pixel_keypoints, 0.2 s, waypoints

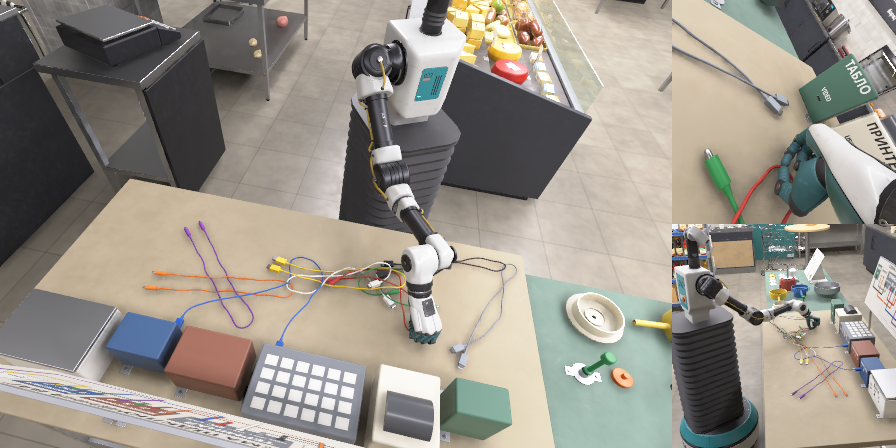R 217 297 972, -23 70 67, 45 69 -57, 0, tips 17 39 107, 19 53 108, 7 43 69, -10 41 61, -20 39 55. Base. Camera 910, 7 -65 -75

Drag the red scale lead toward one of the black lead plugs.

R597628503576659503581668503t501507496i501493496m500500497r500500498l500500498 B500500500
